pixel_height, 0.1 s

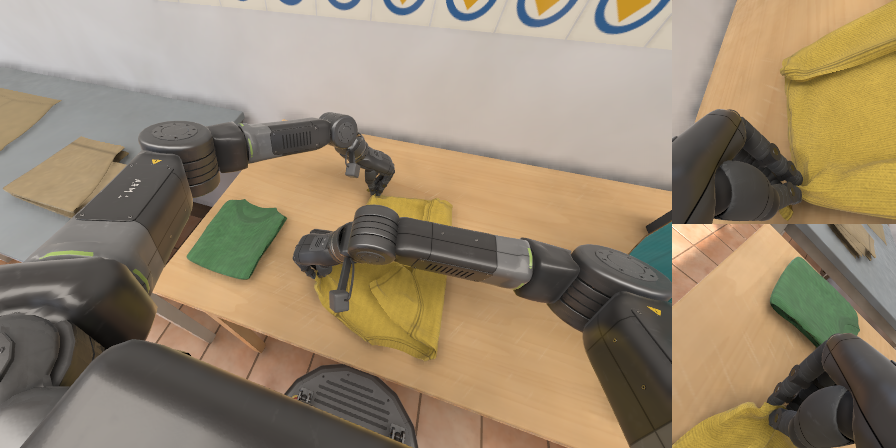R -48 515 250, 2 100 7, -94 -1 35, 0, tips 13 41 124, 21 52 126, 1 50 126, -13 47 122, -27 49 109. L 103 530 505, 1 100 3, -99 1 -14, 0, tips 15 -40 126, 22 -51 126, 3 -48 125, -13 -47 122, -28 -49 109. Base. Head 18 51. Camera 566, -1 80 59, 100 1 0

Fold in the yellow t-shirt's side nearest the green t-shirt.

R318273053503500498500t506532484i499480491m503489494r500500500l500501500 L376189038499500500500t504465483i496520491m502508496r500499500l500499500 B500500500
